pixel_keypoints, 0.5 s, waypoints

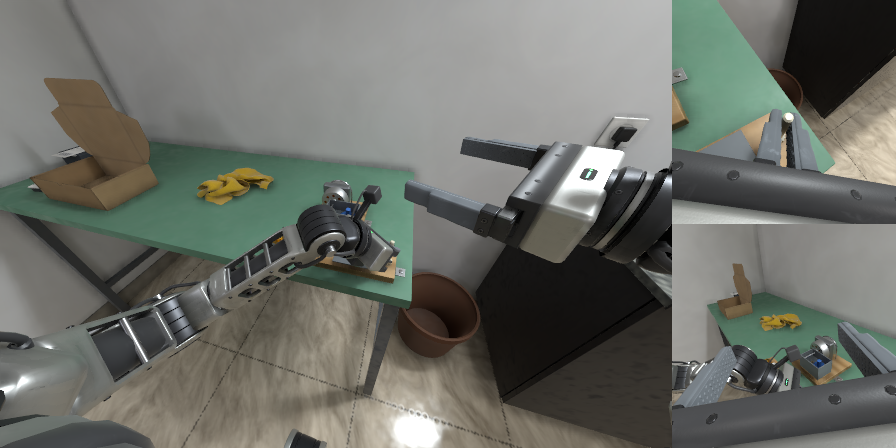R 127 -64 254, -66 -41 63, 73 -53 43, 110. L 119 54 481, 67 21 71, 53 53 -66, 7. Camera 410, 0 -78 -62

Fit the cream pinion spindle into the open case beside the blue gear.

L513475455549499481542492470
